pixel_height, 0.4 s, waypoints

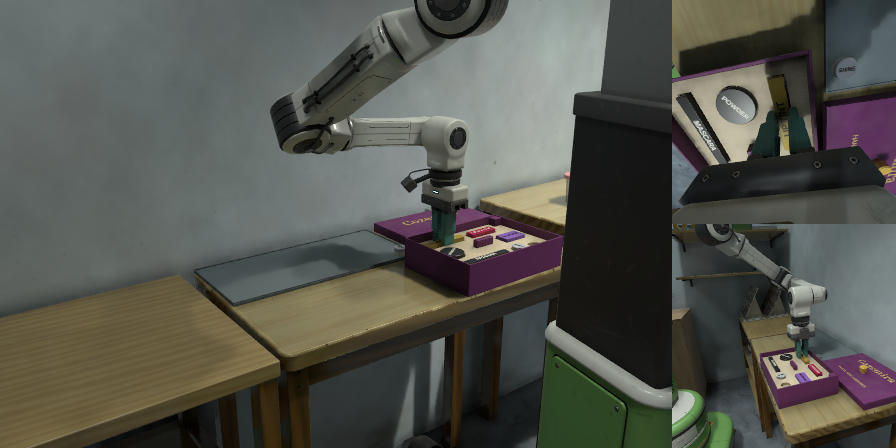R 223 472 1314, 0 100 0, -55 0 83, 17. Base. Camera 535, -1 31 95, 100 2 0

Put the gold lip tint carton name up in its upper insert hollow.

R442237062499500500521 B500500500
